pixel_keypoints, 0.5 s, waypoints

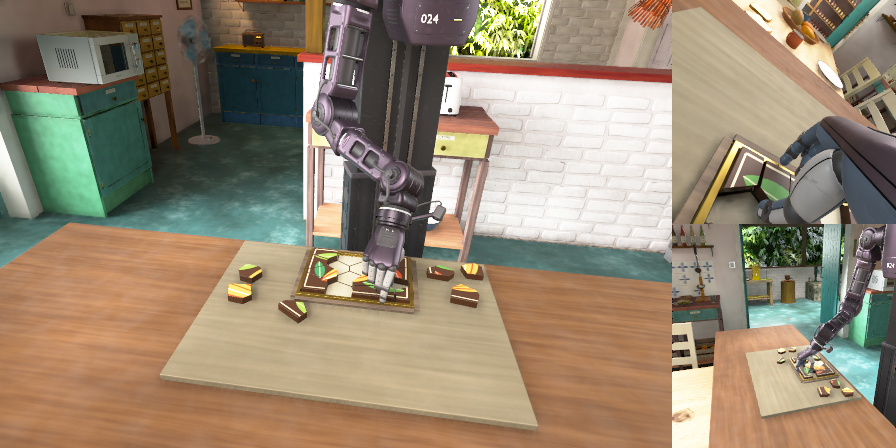R 94 120 751, -4 88 47, -34 43 -83, 25, tips 12 13 104, 12 66 106, 6 37 62, -8 35 55, -18 33 50. Base. Camera 497, 4 -88 -48

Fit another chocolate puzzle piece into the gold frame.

R538491467537571466529588474t500500500i500500500m500500500r500500500l500500500 B500500500
